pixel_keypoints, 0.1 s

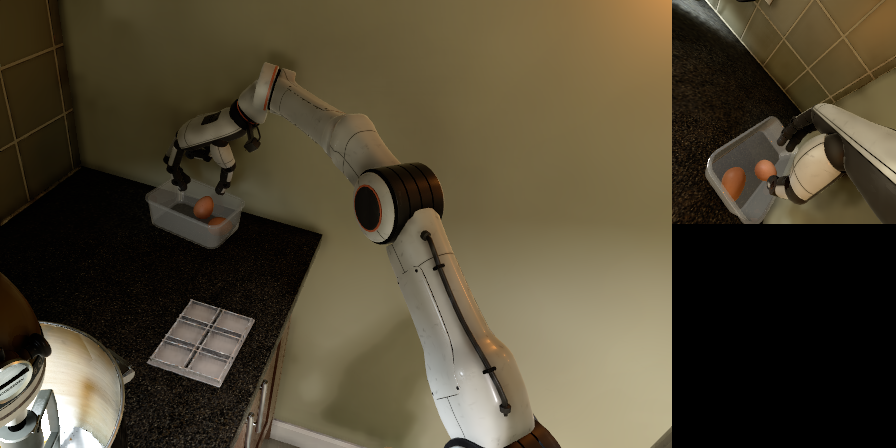R -297 -89 1119, -18 69 70, -98 -19 -6, 58, tips 21 27 177, 34 106 178, 9 106 178, -14 57 94, -30 56 84. Camera 1651, 17 -79 -59

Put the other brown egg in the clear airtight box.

R370348467393425470347410469t500489500i500511500m500510500r500500500l500500500
